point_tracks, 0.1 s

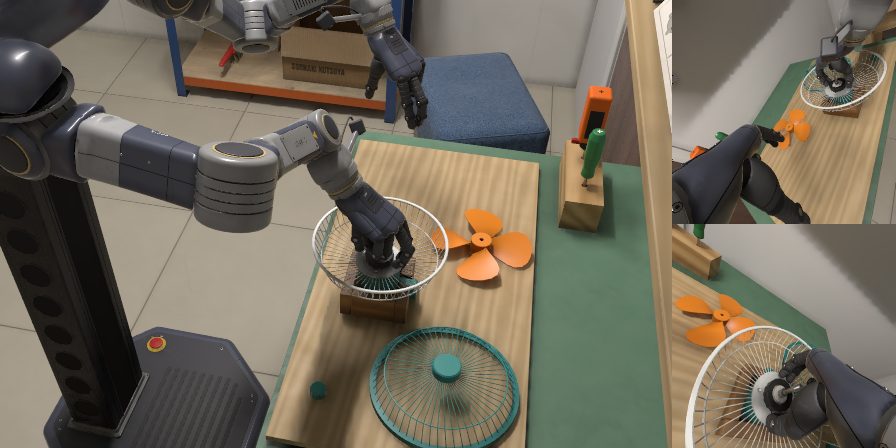R 71 46 1299, 0 73 69, 89 32 -33, 54, tips 15 12 125, 23 81 126, 7 81 125, -10 40 65, -22 39 58. L 102 -213 1430, -1 73 69, -66 -51 54, 96, tips 15 12 123, 24 -106 124, 7 -106 125, -10 -40 66, -21 -39 60. Base. Camera 1052, 0 -72 -69
0: (381.4, 196.1, 1.216)
1: (358.2, 243.4, 1.311)
2: (398.6, 257.9, 1.286)
3: (0.015, 0.012, 0.125)
4: (0.023, 0.081, 0.126)
5: (0.007, 0.081, 0.125)
6: (-0.010, 0.040, 0.065)
7: (-0.022, 0.039, 0.058)
10: (394.7, 47.9, 1.348)
11: (369.1, 92.4, 1.462)
12: (413.8, 120.0, 1.399)
13: (0.015, 0.012, 0.123)
14: (0.024, -0.106, 0.124)
15: (0.007, -0.106, 0.125)
16: (-0.010, -0.040, 0.066)
17: (-0.021, -0.039, 0.060)
base: (0.000, 0.000, 0.000)

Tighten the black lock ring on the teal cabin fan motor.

0: (381.6, 196.0, 1.216)
1: (356.2, 249.5, 1.300)
2: (400.4, 250.9, 1.298)
3: (0.016, 0.012, 0.125)
4: (0.023, 0.080, 0.126)
6: (-0.010, 0.040, 0.066)
7: (-0.021, 0.039, 0.060)
10: (394.7, 47.7, 1.348)
11: (369.1, 92.2, 1.462)
12: (413.8, 119.8, 1.399)
13: (0.015, 0.013, 0.123)
14: (0.024, -0.106, 0.125)
15: (0.006, -0.106, 0.126)
